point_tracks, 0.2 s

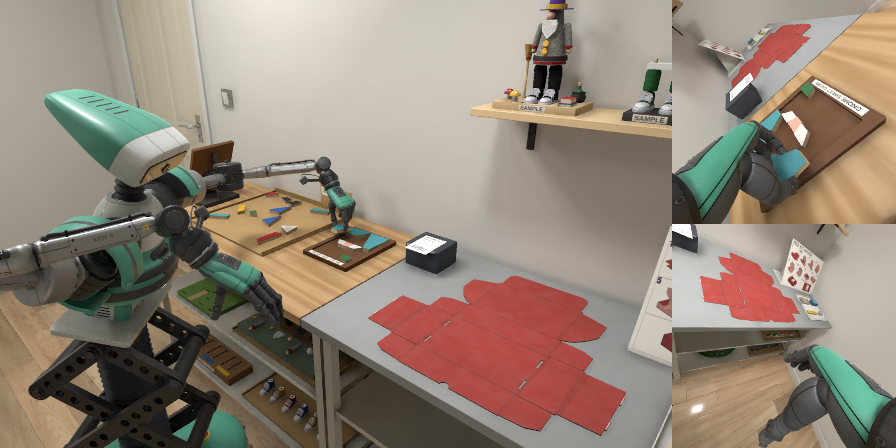R -167 168 894, 3 92 39, 100 -1 -6, 96, tips 15 -12 123, 21 106 124, 4 106 125, -13 107 122, -28 104 102. L 15 8 1693, 2 92 40, -64 -29 71, 21, tips 15 -22 124, 15 -72 125, 7 -45 63, -10 -43 56, -22 -42 51. Base. Camera 725, -3 -92 -39
0: (237.9, 255.8, 0.847)
1: (214.6, 313.4, 0.897)
2: (276.1, 313.3, 0.890)
3: (0.015, -0.012, 0.123)
4: (0.021, 0.106, 0.124)
5: (0.004, 0.106, 0.125)
6: (-0.013, 0.107, 0.122)
7: (-0.028, 0.104, 0.102)
10: (338.5, 193.2, 1.645)
11: (335.4, 223.5, 1.708)
12: (343.0, 226.9, 1.679)
13: (0.015, -0.022, 0.124)
14: (0.015, -0.072, 0.125)
15: (0.007, -0.045, 0.063)
16: (-0.010, -0.043, 0.056)
17: (-0.022, -0.042, 0.051)
base: (0.000, 0.000, 0.000)

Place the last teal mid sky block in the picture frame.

0: (237.8, 255.9, 0.847)
1: (214.5, 313.5, 0.897)
2: (276.0, 313.3, 0.890)
10: (341.0, 195.4, 1.636)
11: (339.7, 226.3, 1.694)
12: (343.8, 228.8, 1.674)
13: (0.016, -0.033, 0.122)
14: (0.016, -0.062, 0.123)
15: (0.007, -0.044, 0.063)
16: (-0.011, -0.043, 0.056)
17: (-0.021, -0.042, 0.051)
